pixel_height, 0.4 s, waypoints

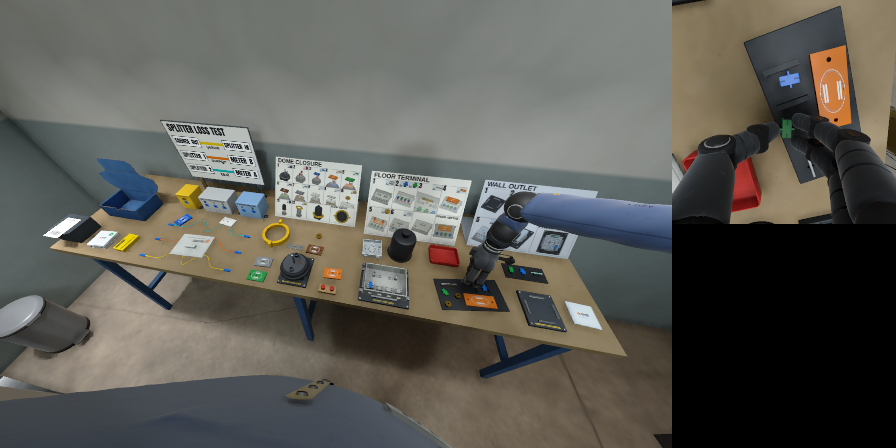R 526 802 445, -2 100 -7, -42 -7 -91, 14, tips 0 -17 176, 15 19 178, -15 20 178. Base. Camera 844, 0 74 67, 100 1 0

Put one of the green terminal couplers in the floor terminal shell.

R465271084503470499496t500501500i500498499m500498500 B500500500
